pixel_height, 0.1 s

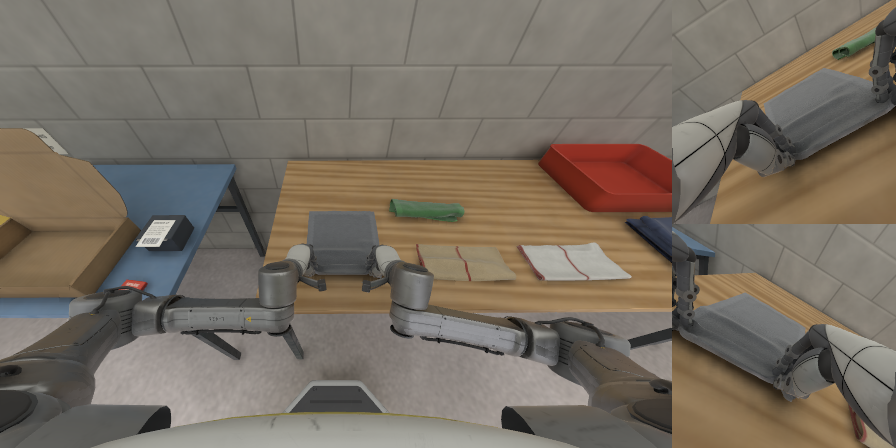R 111 611 349, -15 98 15, 0 -15 99, 1, tips 17 43 135, 27 58 136, 6 63 135, -11 53 130. L -74 612 353, 14 98 15, -2 16 -99, 0, tips 17 -41 135, 26 -56 136, 6 -59 134, -11 -49 129. Base. Head 0 49. Camera 644, 0 75 66, 100 0 0

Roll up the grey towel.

R372268043484498499499t505536481i493479490m500490495r500499500 L311268042484502501500t505464482i494522489m500509496r500501500 B500500500
